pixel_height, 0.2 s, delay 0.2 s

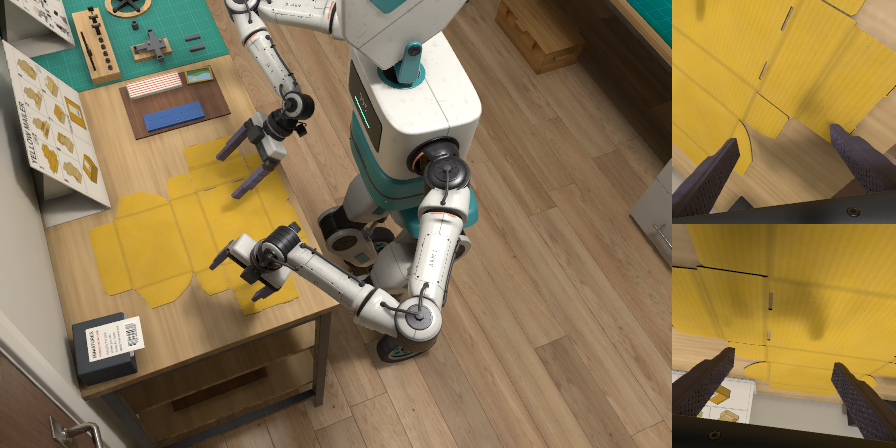R -204 1348 981, -66 70 -28, 38 -1 -92, 117. L -165 1345 684, -43 89 15, 79 45 -42, 109. Base. Camera 1424, 4 85 53, 100 -5 0

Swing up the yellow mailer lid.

R241203031495500517511 L209274080539461496515 B500500500
